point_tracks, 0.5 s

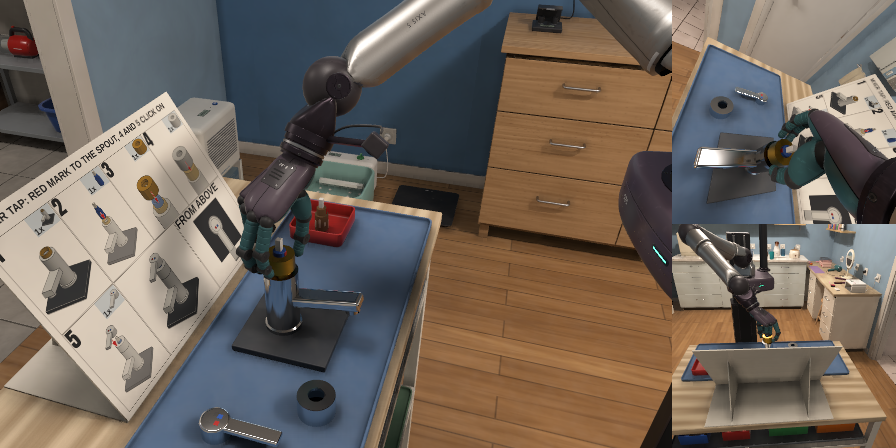R -74 46 781, -1 83 56, -70 40 -60, 45, tips 15 17 124, 24 77 125, 6 77 125, -10 41 65, -22 39 59. Base. Camera 614, 0 -83 -56
0: (275.7, 179.6, 0.714)
1: (297.9, 246.4, 0.801)
2: (261.7, 267.2, 0.762)
3: (0.015, 0.017, 0.124)
4: (0.024, 0.077, 0.125)
5: (0.006, 0.077, 0.125)
6: (-0.010, 0.041, 0.065)
7: (-0.022, 0.039, 0.059)
base: (0.000, 0.000, 0.000)

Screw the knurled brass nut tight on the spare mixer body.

0: (275.1, 179.1, 0.715)
1: (274.7, 242.8, 0.808)
2: (285.9, 270.2, 0.757)
3: (0.015, 0.016, 0.124)
5: (0.007, 0.077, 0.125)
6: (-0.010, 0.041, 0.066)
7: (-0.021, 0.039, 0.059)
